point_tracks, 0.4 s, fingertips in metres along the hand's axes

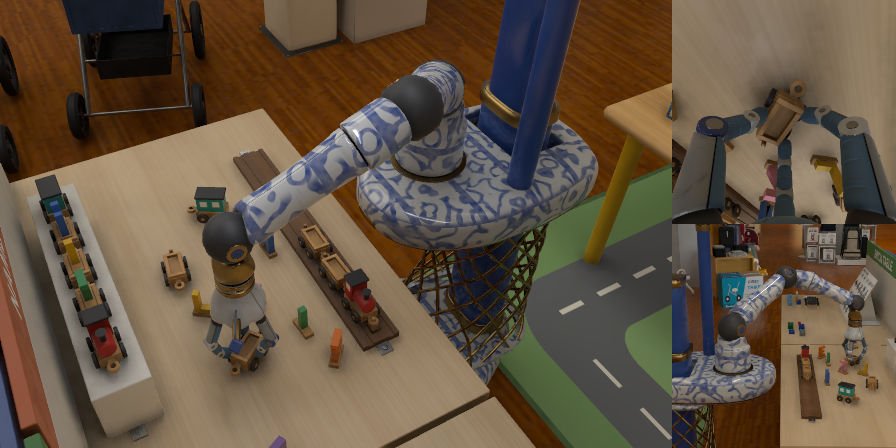R -154 199 1147, -1 72 70, -90 -30 30, 43, tips 0 -29 147, 25 15 146, -25 16 147. Base. Camera 1796, 0 -72 -70
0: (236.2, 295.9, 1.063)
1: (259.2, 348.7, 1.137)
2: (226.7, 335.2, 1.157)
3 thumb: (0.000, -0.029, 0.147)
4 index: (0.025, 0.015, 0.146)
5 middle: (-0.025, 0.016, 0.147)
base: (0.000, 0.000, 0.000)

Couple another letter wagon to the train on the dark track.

0: (234.3, 276.7, 1.037)
1: (253.6, 330.1, 1.114)
2: (229.3, 320.3, 1.128)
3 thumb: (0.000, -0.022, 0.144)
4 index: (0.020, 0.011, 0.144)
5 middle: (-0.019, 0.011, 0.144)
